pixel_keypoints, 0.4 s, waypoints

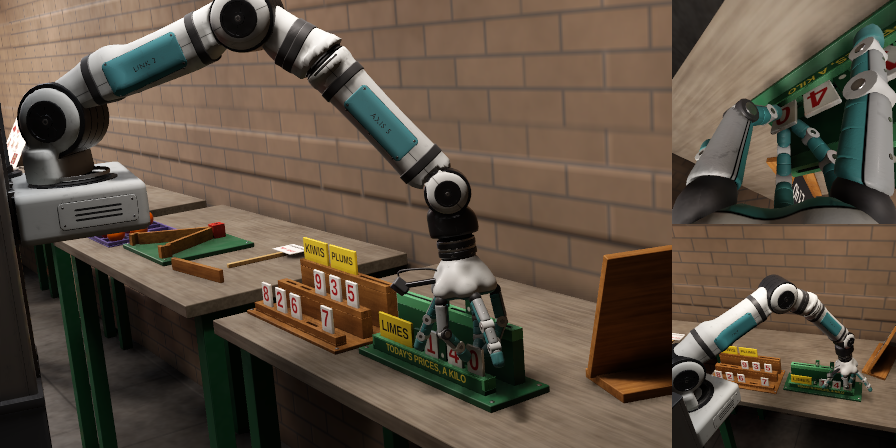R 216 196 1478, 18 98 10, 85 -21 48, 18, tips 0 -17 146, 102 -33 138, 10 13 147, -10 13 146, -99 -32 139. Base. Camera 585, -9 -98 -20

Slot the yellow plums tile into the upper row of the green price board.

R624571500626688499647677500t500499500i511497491m501501500r499502500l486495491 B500500500
